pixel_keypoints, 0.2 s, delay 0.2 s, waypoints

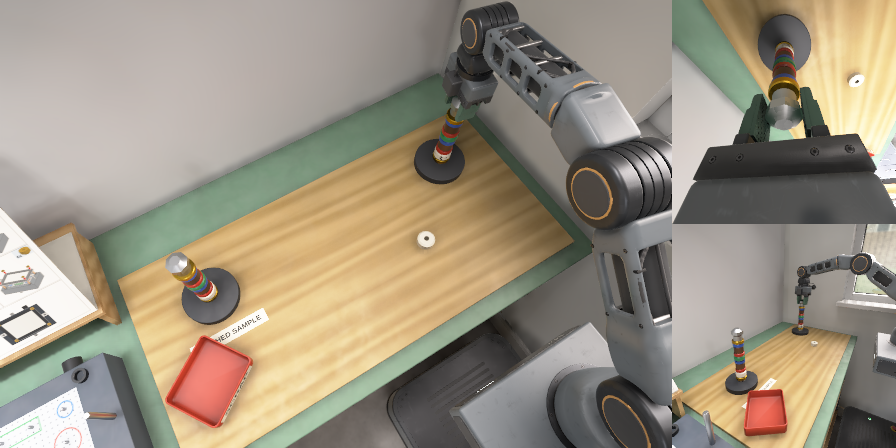R 253 -242 868, 1 42 91, 32 86 -40, 39. Base. Camera 1717, -1 -42 -91

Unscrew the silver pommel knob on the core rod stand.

R639253498610316489634326507 B501500500
